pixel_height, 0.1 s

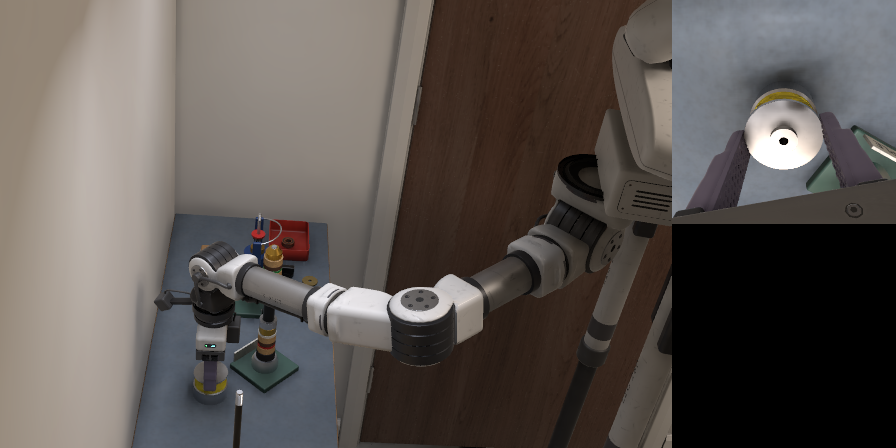R -97 1135 1184, 0 100 0, -3 0 100, 56. Camera 1189, 6 56 82, 99 -10 0

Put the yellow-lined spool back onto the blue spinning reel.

R211362071500500500490
